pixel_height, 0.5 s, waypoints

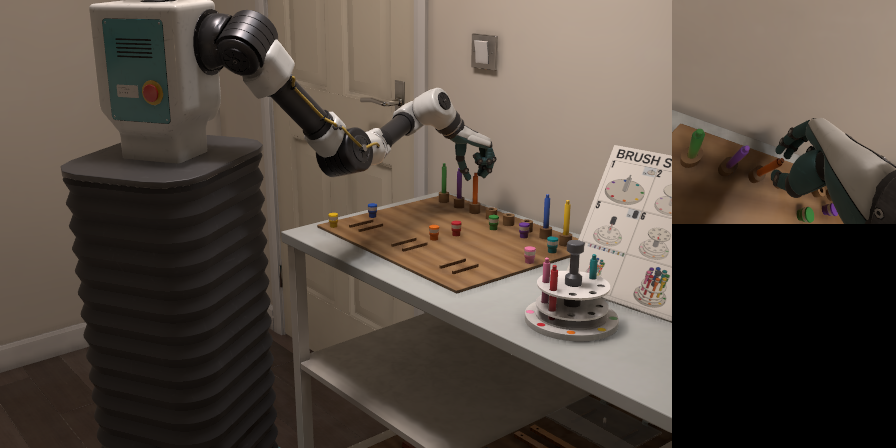R 328 580 2076, 10 99 4, 93 -10 34, 23, tips 15 28 124, 24 65 125, 6 66 125, -10 40 66, -21 39 60. Base. Camera 691, -1 32 95, 100 3 0

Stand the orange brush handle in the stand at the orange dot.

R474176102500500500490t500505500i500495500m500495500r500500500l500500500 B500500500
